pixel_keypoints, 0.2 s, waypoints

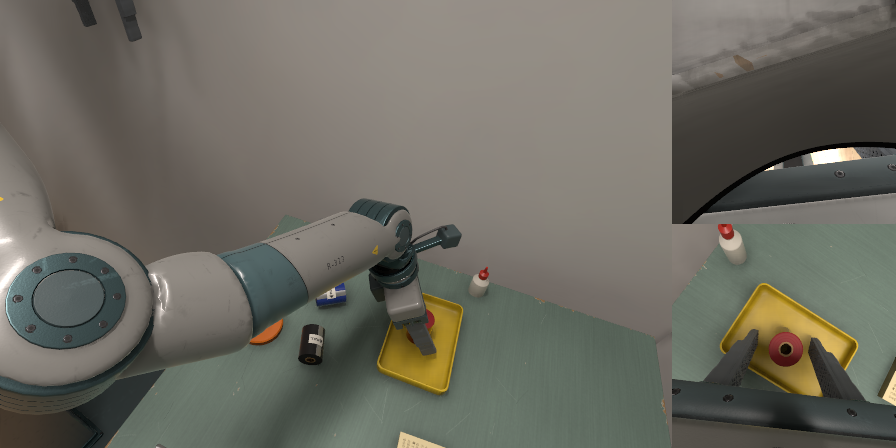R 148 174 669, 37 65 67, 4 71 -71, 72. L -444 -390 770, -2 70 71, 85 38 -36, 128. Camera 1426, 2 -70 -71

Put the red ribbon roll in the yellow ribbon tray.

R565582474578605481589681473 L249117500300215500252193500
